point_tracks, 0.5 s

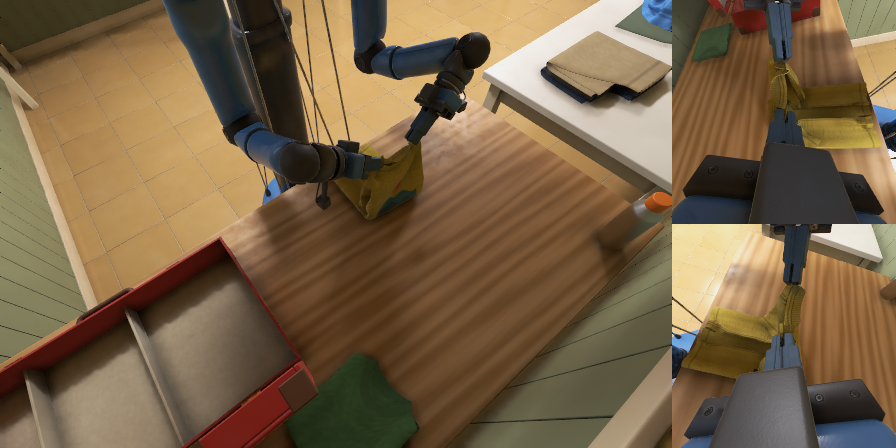R 86 -138 781, 68 -12 72, 72 30 -63, 4. L 184 -207 815, -54 81 23, -44 -50 75, 3. Base. Camera 1574, -5 -51 -86
0: (337.1, 162.3, 0.695)
1: (368.6, 161.7, 0.788)
2: (376.7, 163.6, 0.773)
10: (442.9, 91.4, 0.788)
11: (409.2, 134.9, 0.824)
12: (415.1, 137.9, 0.806)
base: (0.000, 0.000, 0.000)

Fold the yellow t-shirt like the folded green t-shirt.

0: (324.4, 163.4, 0.748)
1: (354.8, 162.4, 0.843)
2: (361.6, 161.3, 0.828)
10: (426.6, 96.5, 0.841)
11: (394.9, 136.6, 0.879)
12: (397.9, 138.1, 0.859)
